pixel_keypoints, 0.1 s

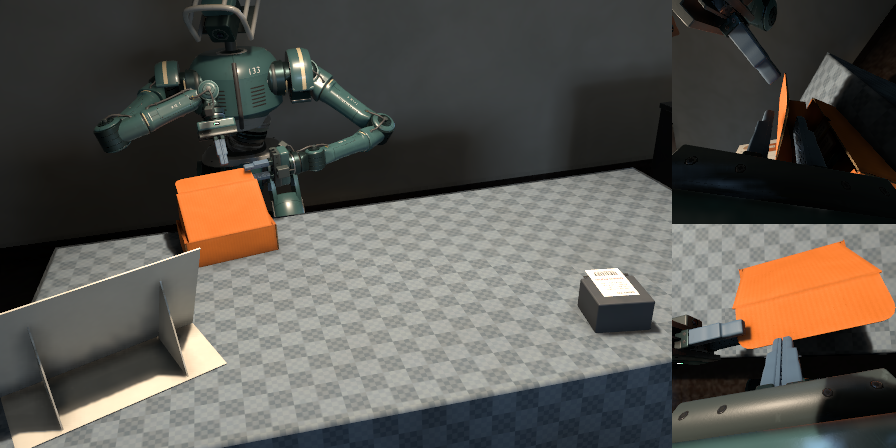R -330 -185 1885, 23 97 -6, -94 20 -29, 0. L -257 -151 1887, -93 22 -30, 1 81 58, 26. Base. Camera 853, -6 -90 -44

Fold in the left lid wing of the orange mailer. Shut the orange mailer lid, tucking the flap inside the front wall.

R379346500393404501383405499 L451410500413426496412418504 B500500500
